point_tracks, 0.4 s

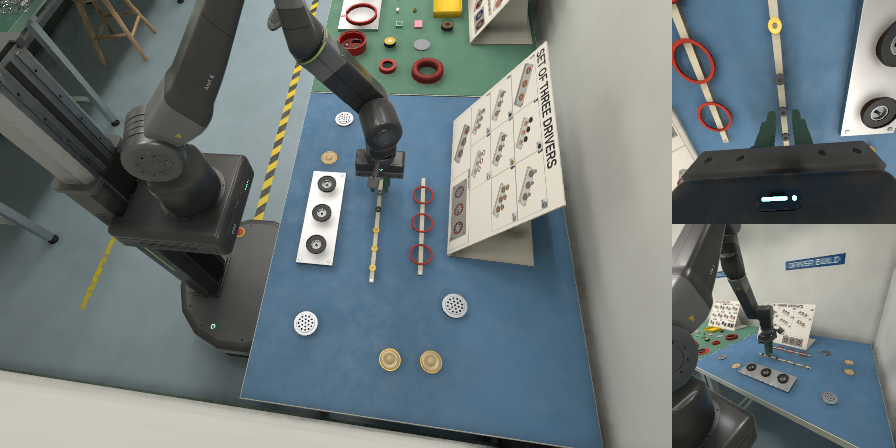R 111 -94 956, 9 47 88, -99 -7 14, 22. Base. Camera 840, -9 -47 -88
0: (379.2, 156.4, 0.851)
1: (386.9, 186.4, 0.953)
2: (370.3, 185.5, 0.959)
base: (0.000, 0.000, 0.000)

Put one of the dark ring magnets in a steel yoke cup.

0: (378.9, 156.9, 0.852)
1: (386.7, 186.8, 0.955)
2: (370.2, 185.9, 0.960)
